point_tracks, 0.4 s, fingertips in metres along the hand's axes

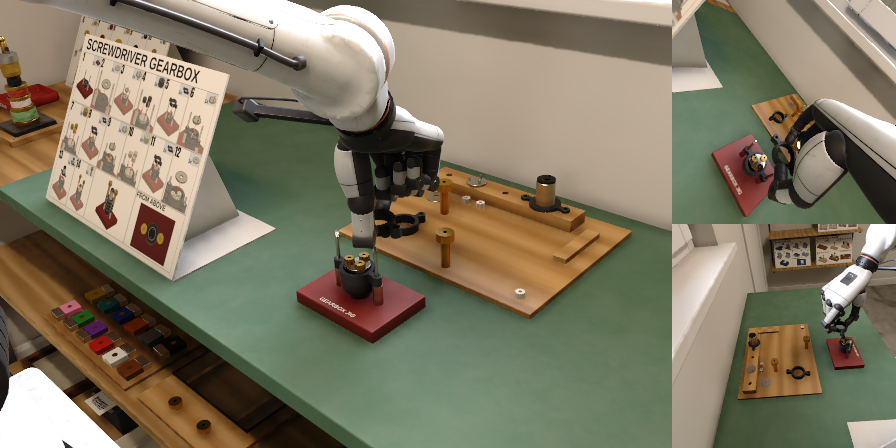R 53 6 918, 10 86 50, 31 -50 81, 23, tips 24 37 154, 24 98 156, 9 64 89, -14 61 80, -31 60 72. Base. Camera 566, -8 -87 -49
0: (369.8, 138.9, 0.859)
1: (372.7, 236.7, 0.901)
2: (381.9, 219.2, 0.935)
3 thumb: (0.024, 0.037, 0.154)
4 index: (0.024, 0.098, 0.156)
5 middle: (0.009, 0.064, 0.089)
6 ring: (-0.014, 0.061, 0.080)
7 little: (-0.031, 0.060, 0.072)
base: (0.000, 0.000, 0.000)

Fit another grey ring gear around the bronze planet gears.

0: (348.6, 148.1, 0.860)
1: (352.8, 242.3, 0.908)
2: (358.0, 230.9, 0.930)
3 thumb: (0.024, 0.044, 0.152)
4 index: (0.025, 0.091, 0.154)
6 ring: (-0.015, 0.061, 0.080)
7 little: (-0.030, 0.059, 0.073)
